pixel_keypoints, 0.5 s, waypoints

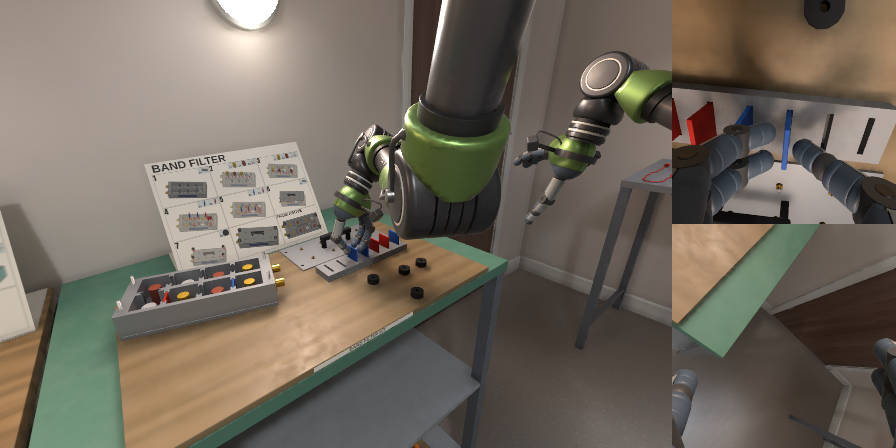R 416 -78 697, -15 44 88, 16 -87 46, 126, tips 0 -75 146, 12 74 147, -12 74 147. L 39 52 760, 3 86 51, -82 31 -48, 12, tips 0 15 145, 12 -15 147, -12 -14 146. Base. Camera 404, -6 -92 -38

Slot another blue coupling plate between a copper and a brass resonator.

R733392500693488500685406500i500500500m500500500 L515464500512534504519529496t500492500i500508500m500507500
